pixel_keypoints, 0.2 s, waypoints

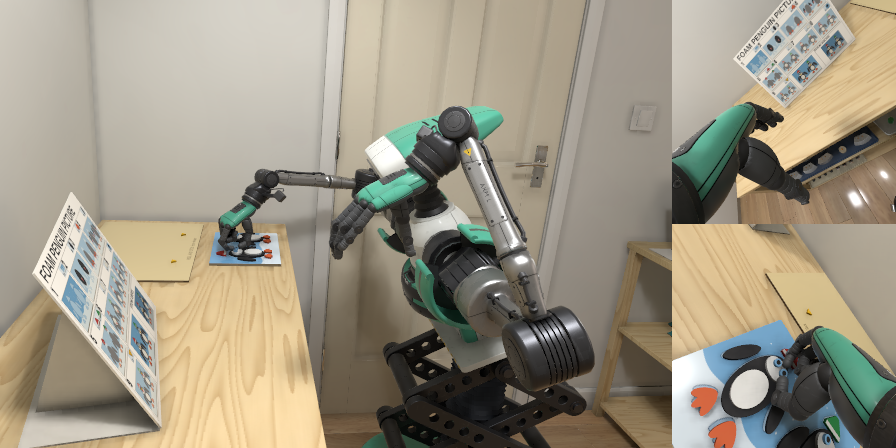R -281 75 1554, -6 96 29, -79 13 -60, 5, tips 17 32 106, 19 59 108, 7 44 68, -10 41 61, -21 40 55. L 59 38 873, -8 95 29, 99 4 15, 96, tips 15 12 123, 21 -106 124, 4 -106 125, -13 -107 122, -28 -104 102. Base. Camera 561, 7 -95 -29

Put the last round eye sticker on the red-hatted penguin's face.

R399474497405533500394537497t500501500i499502500m500500502r500500502l500500502 L544423500 B500500500
